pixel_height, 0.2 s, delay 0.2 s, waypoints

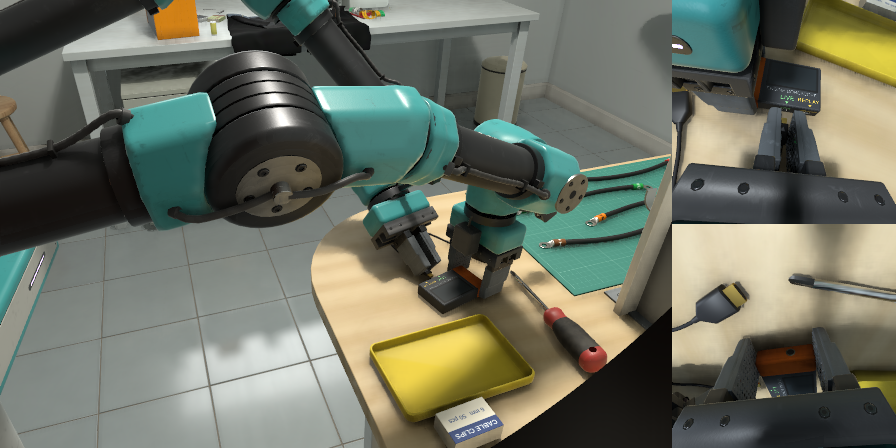R 204 498 624, -6 100 -3, 55 1 -84, 54. L 132 490 645, 46 55 -70, -84 0 -54, 10. Camera 514, 0 55 84, 100 0 0

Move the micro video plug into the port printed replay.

R474274015500501500490 L417264024500499499491
